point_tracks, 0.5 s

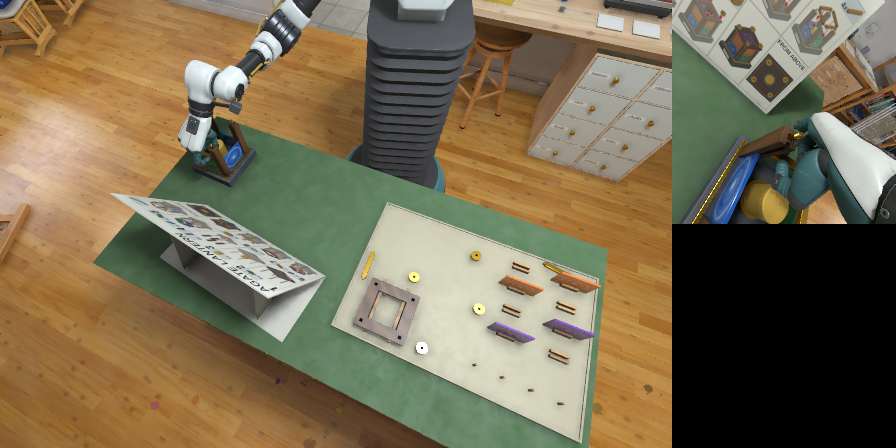R -365 -191 953, -1 38 92, -47 81 -34, 2, tips 18 34 106, 20 57 108, 6 45 62, -10 43 56, -22 42 51. Base. Camera 823, -4 -47 -88
0: (192.8, 130.3, 0.842)
1: (211.1, 154.1, 0.957)
2: (206.6, 159.7, 0.950)
3: (0.018, 0.034, 0.106)
4: (0.020, 0.057, 0.108)
5: (0.006, 0.045, 0.062)
6: (-0.010, 0.043, 0.056)
7: (-0.022, 0.042, 0.051)
base: (0.000, 0.000, 0.000)

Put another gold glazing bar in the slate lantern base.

0: (194.1, 132.5, 0.848)
1: (212.0, 156.1, 0.963)
2: (207.8, 161.2, 0.956)
3: (0.019, 0.042, 0.103)
4: (0.020, 0.050, 0.103)
5: (0.006, 0.044, 0.063)
6: (-0.010, 0.043, 0.055)
